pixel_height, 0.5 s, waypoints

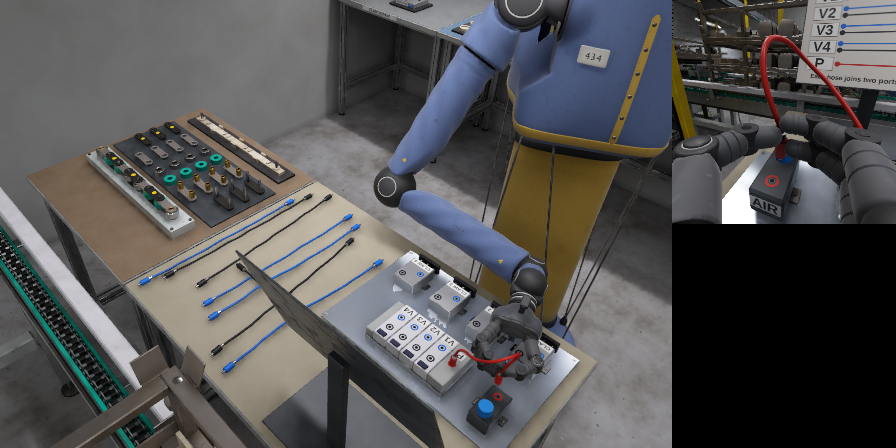R 351 959 666, -46 6 -89, -89 2 46, 0, tips 0 -14 159, 15 4 161, -15 12 161. Base. Camera 1087, 1 65 76, 100 -2 0

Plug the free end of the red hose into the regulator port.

R499382108503510497500t500516490i500488492m500486492 B500500500
